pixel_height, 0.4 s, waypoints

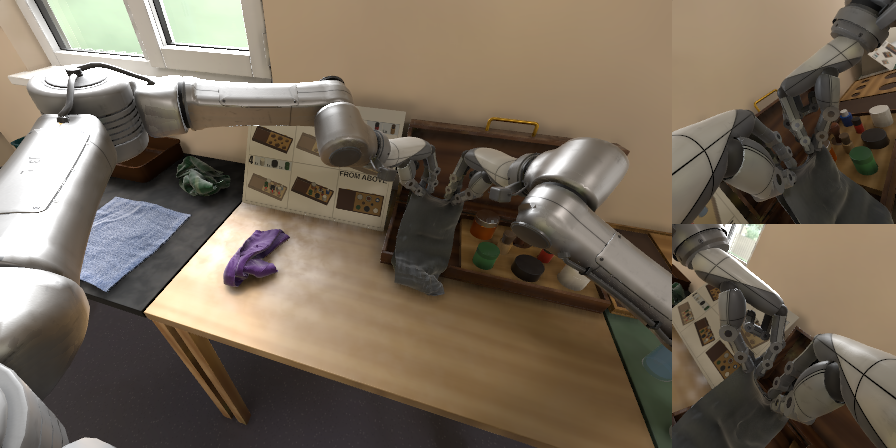R 238 360 494, -18 93 33, -18 -36 91, 0, tips 17 42 135, 27 52 135, 6 54 136, -11 46 60. L 176 358 511, 39 92 11, -75 38 -55, 0, tips 18 -45 133, 26 -62 135, 6 -59 134, -11 -47 60. Base. Head 17 41. Camera 548, 0 66 75, 100 0 0

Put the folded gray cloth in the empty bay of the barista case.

R452179171507500498501t503525489i495489495m499487493r500500500 L423173173506500498500t502482492i498512496m500508496r500500500 B500500500
